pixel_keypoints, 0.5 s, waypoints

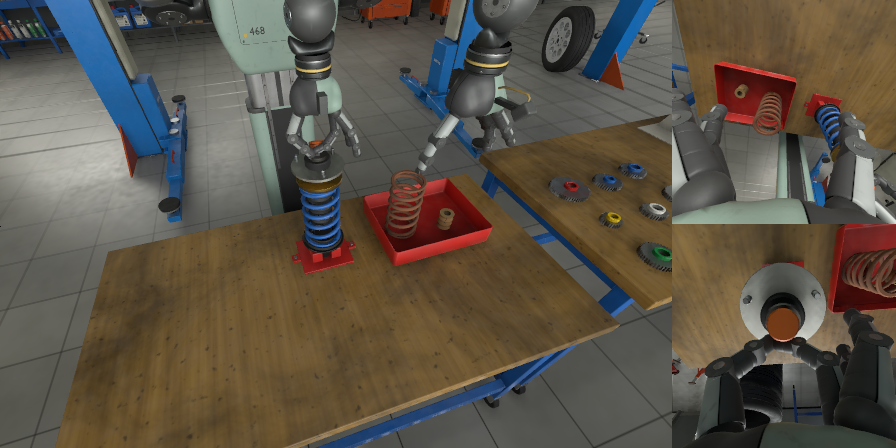R -35 -148 621, 2 71 70, 96 -22 20, 0, tips 0 -17 140, 23 73 147, 0 -5 136, -23 73 147. L 219 -126 558, 2 70 72, -90 32 -29, 126, tips 0 76 145, 23 -102 129, 0 -74 146, -23 -100 131. Base. Camera 686, -2 -70 -72

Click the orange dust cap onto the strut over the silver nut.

R478300504475391503488387505t500500500i500510495m500505504r500510495 L640295500t500499500i500500500m500500500r500497498 B500500500
